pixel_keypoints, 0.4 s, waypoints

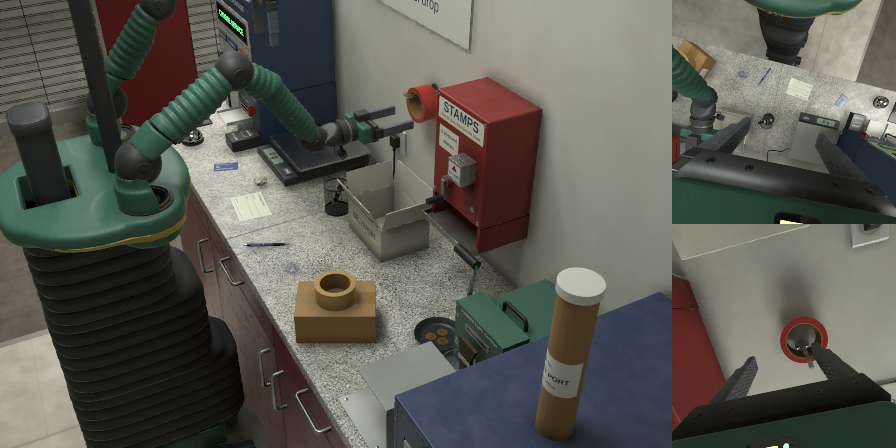R 177 -295 2029, 90 -27 34, -43 -49 76, 91. L -192 -522 2019, 4 83 56, -42 -49 76, 110. Base. Camera 1275, -4 -83 -56

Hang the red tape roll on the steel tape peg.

R505363490555362487533334494 L426153500 B500500500
